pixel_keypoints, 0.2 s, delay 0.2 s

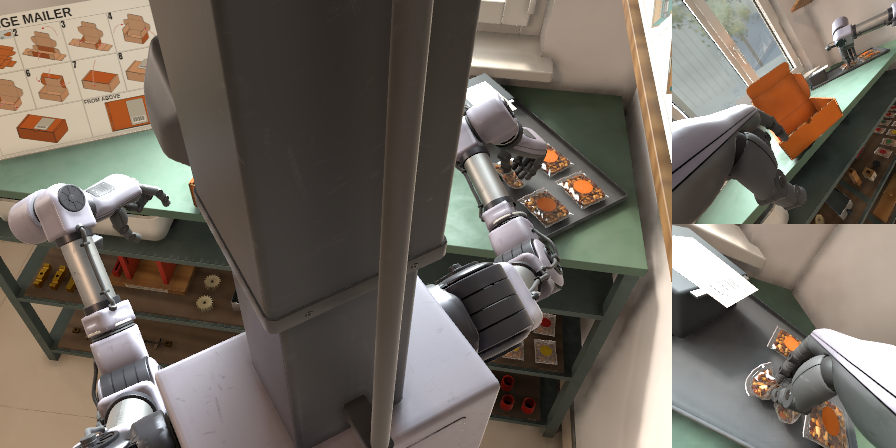R 380 -120 1457, 2 65 76, 88 -37 30, 4, tips 15 34 125, 21 54 126, 5 52 125, -11 48 122, -28 48 109. L -347 -12 1262, 29 41 87, -51 83 -22, 45, tips 15 -5 125, 24 -87 126, 5 -43 74, -11 -40 66, -27 -37 60. Base. Camera 1866, -2 -65 -76

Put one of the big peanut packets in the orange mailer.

R675321459662390462668385462t500502500i500499499m500499500r500499500l500501500 L276445500302513500324466501t500500500i500501500m500500499r500501500l500500500 B500500500
